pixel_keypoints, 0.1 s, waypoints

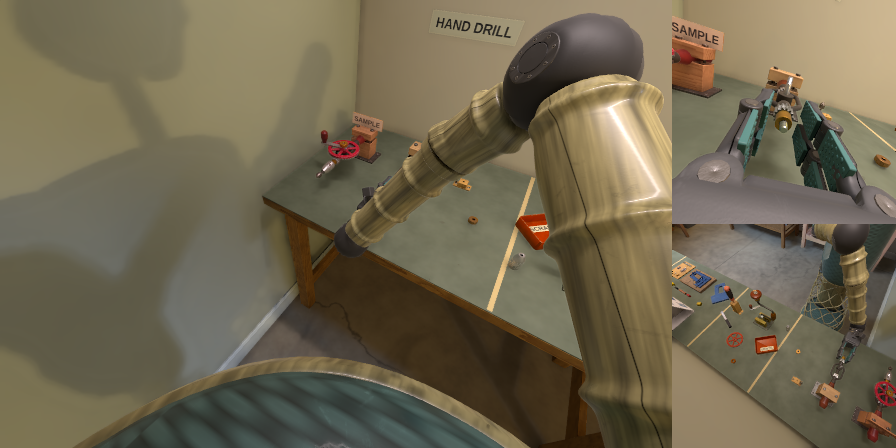R 168 -101 822, 57 -61 56, 83 41 -38, 35. Base. Camera 1388, 0 -68 -73

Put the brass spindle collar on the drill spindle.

R537483500547441503566453498 B500500500
